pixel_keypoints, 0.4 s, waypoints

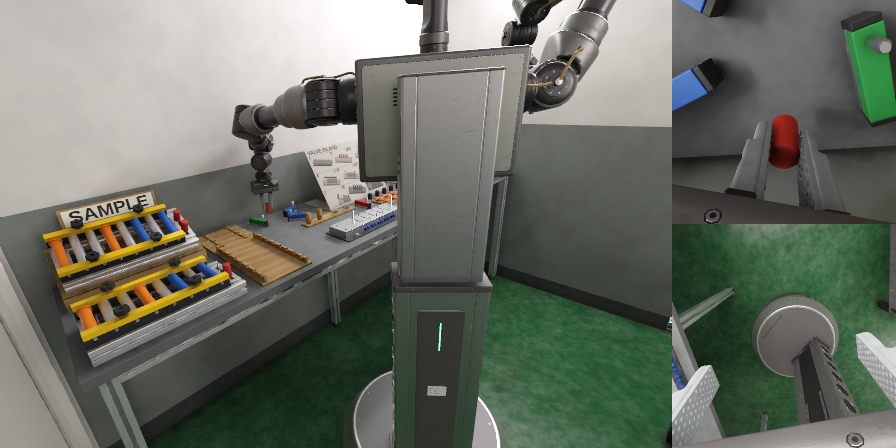R 540 -353 1041, 7 92 37, 72 21 -66, 110. L -303 -78 1487, 2 89 46, -90 22 -37, 20. Base. Camera 525, -7 -92 -38

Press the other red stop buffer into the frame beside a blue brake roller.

R677266499651329499695329499 L413418431416460437420459431 B500500500
